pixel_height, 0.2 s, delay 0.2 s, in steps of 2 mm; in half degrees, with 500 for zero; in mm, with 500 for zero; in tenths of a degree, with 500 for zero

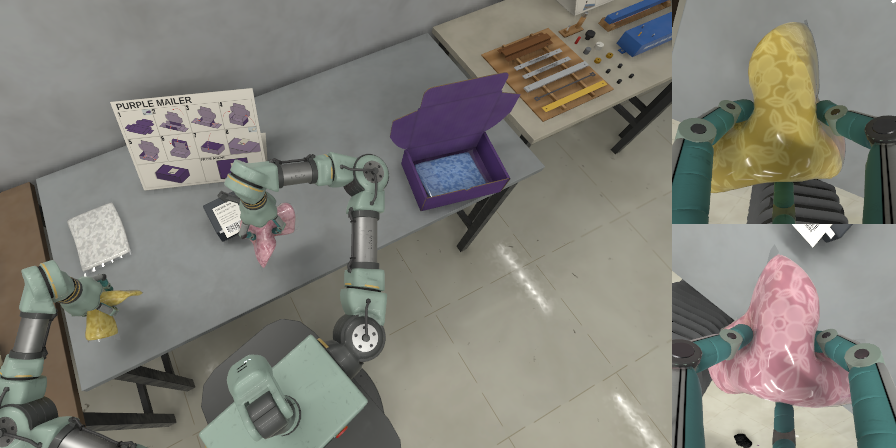R -189 962 454, 0 100 0, 74 0 67, 45, tips 0 -40 147, 22 13 148, -23 13 148. L -614 1049 268, 0 100 6, 2 -6 100, 52, tips 0 39 147, 32 -19 151, -21 -13 148. Base. Camera 1978, 0 90 43, 100 0 0

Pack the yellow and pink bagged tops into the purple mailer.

R264226508500500500485t500504499i496498499m504498499 L100326497496554502478t500497499i485508496m503502499 B500500500
